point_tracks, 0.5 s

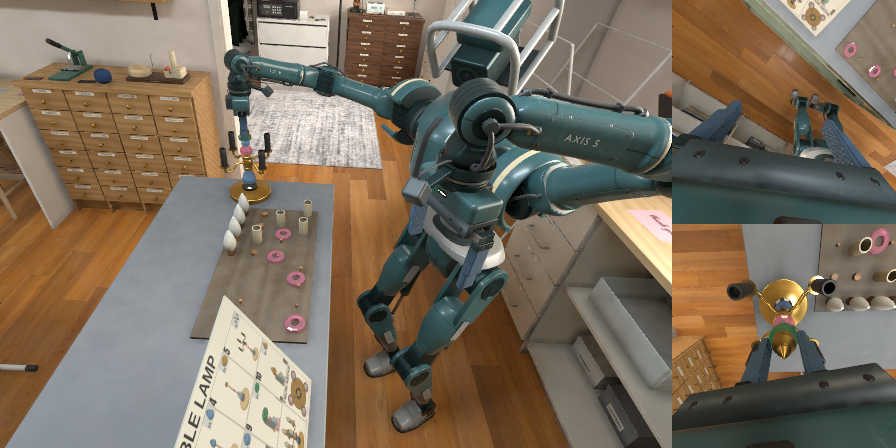R -291 -294 1198, -5 79 61, 18 61 -77, 36. L 150 39 548, -6 78 62, -40 -58 71, 110. Base. Camera 763, 5 -78 -62
0: (239.4, 92.6, 1.124)
1: (243.3, 126.7, 1.219)
2: (243.3, 134.2, 1.176)
10: (459.4, 179.4, 0.474)
11: (413.6, 223.8, 0.594)
12: (467.0, 280.9, 0.503)
base: (0.000, 0.000, 0.000)

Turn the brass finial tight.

0: (239.5, 92.7, 1.124)
1: (243.2, 127.5, 1.215)
2: (243.4, 133.4, 1.181)
